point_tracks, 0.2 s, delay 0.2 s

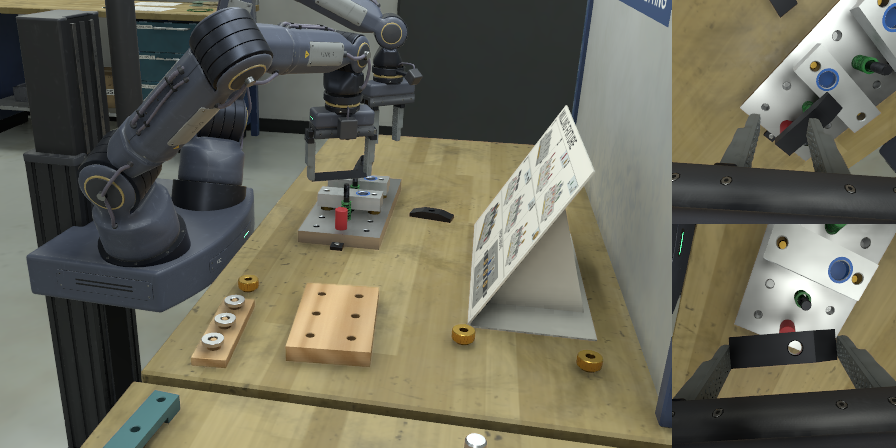R 6 -100 1359, -4 90 44, 96 -9 27, 100. L 108 -191 1578, -2 93 37, -89 16 -44, 45. Base. Camera 559, 1 -93 -38
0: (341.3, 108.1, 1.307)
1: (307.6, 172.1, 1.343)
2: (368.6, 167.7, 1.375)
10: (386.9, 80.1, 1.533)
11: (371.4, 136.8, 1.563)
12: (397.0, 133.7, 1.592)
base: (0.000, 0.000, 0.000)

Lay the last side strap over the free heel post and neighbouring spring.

0: (359.0, 109.2, 1.309)
1: (325.4, 173.0, 1.333)
2: (360.5, 160.3, 1.410)
10: (386.9, 80.2, 1.533)
11: (371.4, 136.8, 1.563)
12: (397.0, 133.7, 1.592)
